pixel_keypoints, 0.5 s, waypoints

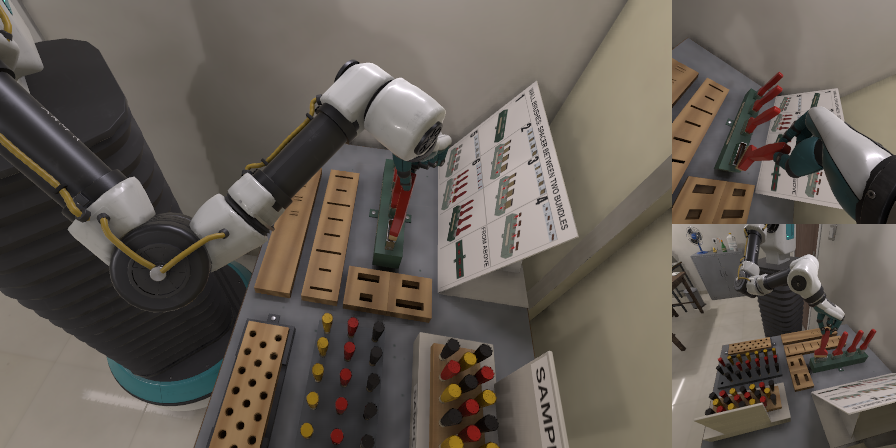R 128 -79 641, 10 62 78, 39 -74 55, 3, tips 15 34 124, 16 60 125, 7 45 63, -10 43 56, -22 42 51. Base. Camera 704, 3 -58 -81

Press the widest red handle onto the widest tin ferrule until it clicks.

R573346515569434519570424515t506540478i509460475m500500500r500500500l500500500 B500500500
